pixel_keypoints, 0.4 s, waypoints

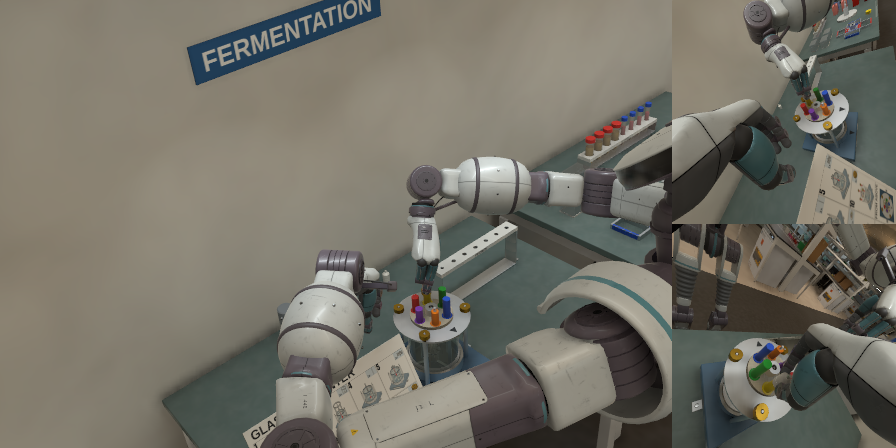R 224 149 1756, 0 84 54, -13 54 -83, 3, tips 22 43 152, 24 77 154, 9 56 78. L 73 209 1564, 11 83 55, -17 56 -81, 30, tips 22 -33 153, 34 -84 155, 9 -83 154. Base. Camera 1378, -12 -82 -55

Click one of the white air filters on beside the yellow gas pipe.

R591535505588591503588597506t506542480i508458479m500500500 L527575500530651499533626502t500500500i499500500m499500500 B500500500
